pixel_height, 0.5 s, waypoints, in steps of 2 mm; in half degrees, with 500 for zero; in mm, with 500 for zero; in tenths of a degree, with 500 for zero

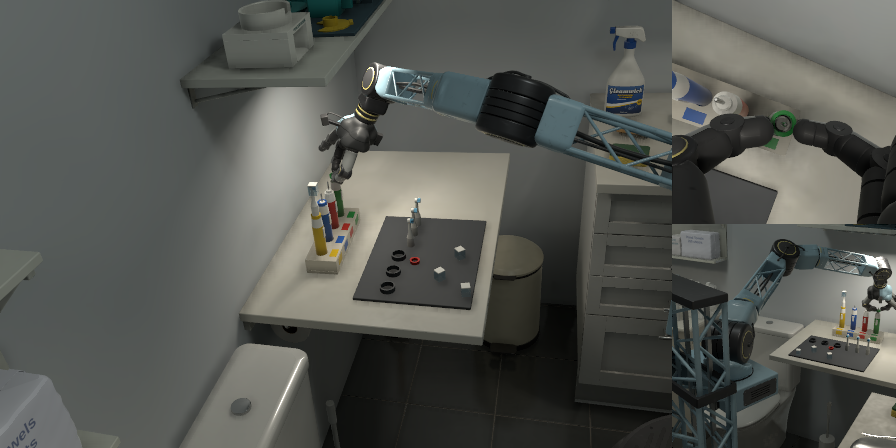R -100 806 1551, -52 85 6, -5 -10 99, 16, tips 0 -21 158, 30 112 167, 0 18 160, -30 110 168. Base. Camera 1800, -6 52 85, 99 12 0

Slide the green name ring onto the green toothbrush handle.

R334177491500500500485t500502499i500504497m500497499r500500500 B500500500
